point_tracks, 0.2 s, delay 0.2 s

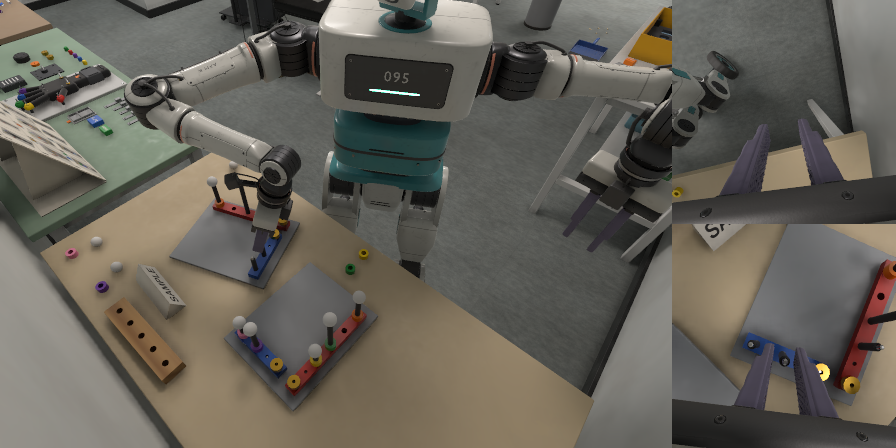R -182 41 897, -30 58 76, 9 -77 63, 26. L 476 25 726, 0 63 77, 66 58 -47, 37. Base. Camera 804, 0 -63 -77
0: (267.4, 209.7, 0.806)
1: (256.9, 248.1, 0.882)
2: (261.1, 232.6, 0.911)
10: (617.5, 192.7, 0.633)
11: (595.9, 244.9, 0.712)
12: (567.0, 227.2, 0.740)
base: (0.000, 0.000, 0.000)

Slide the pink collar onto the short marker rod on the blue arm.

0: (266.6, 205.8, 0.796)
1: (256.0, 244.9, 0.872)
2: (260.3, 229.4, 0.901)
10: (617.4, 192.9, 0.633)
11: (595.9, 245.0, 0.713)
12: (567.0, 227.3, 0.740)
